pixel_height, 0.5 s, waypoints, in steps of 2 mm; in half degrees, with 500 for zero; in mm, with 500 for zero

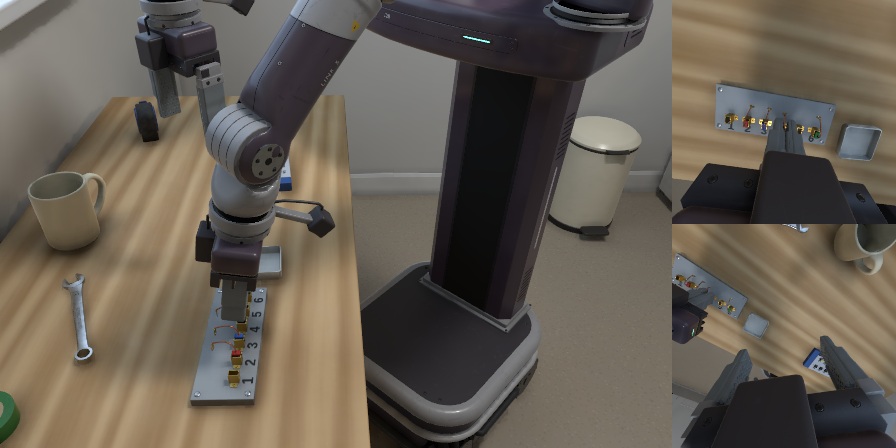R -187 309 652, 0 100 0, -72 0 69, 94. L -124 474 476, -17 99 0, -2 0 100, 5. Camera 1245, 0 59 81, 100 0 0

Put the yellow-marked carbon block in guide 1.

R190117468500500500500 L226312399500500500499
